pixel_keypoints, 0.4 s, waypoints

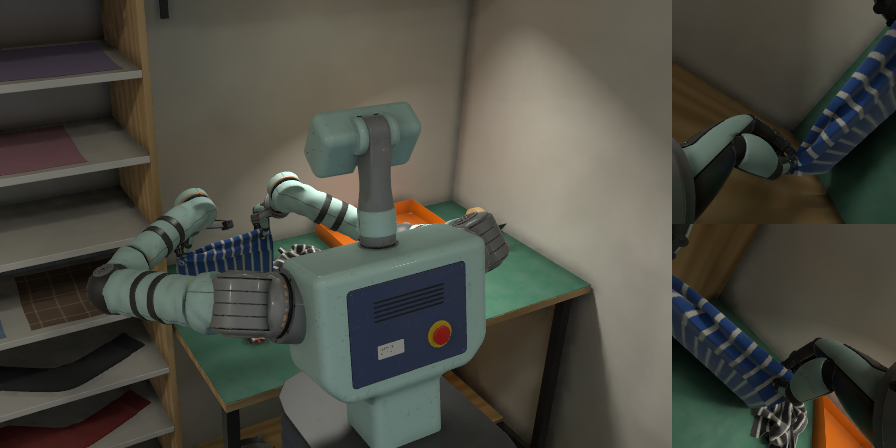R -181 29 1857, -8 84 54, -47 -51 72, 0, tips 14 38 102, 18 49 105, 4 50 104. L -356 68 1769, -13 85 51, 49 51 -71, 0, tips 14 -35 103, 18 -46 105, 3 -43 104. Base. Camera 1013, 2 -90 -44

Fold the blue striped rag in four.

R431430483431497484428490484t501508497i500492497m500498499 L350452480351523483348516483t501490495i499511496m500502499 B500500500
